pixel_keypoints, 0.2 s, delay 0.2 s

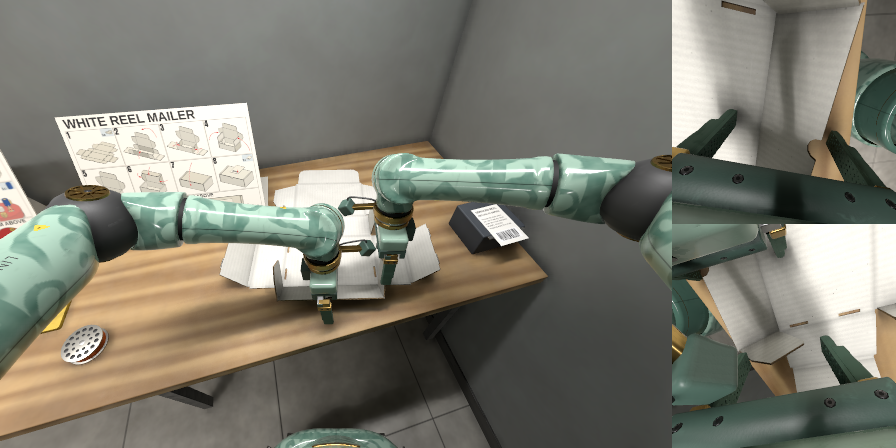R 102 79 572, 0 73 68, 2 -68 73, 86. L -14 153 589, 7 69 72, -2 72 -69, 110. Base. Head 0 50. Camera 568, 0 -64 -76

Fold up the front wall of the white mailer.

R554481515547562554544506520 L486555519490648505493571512 B500500500
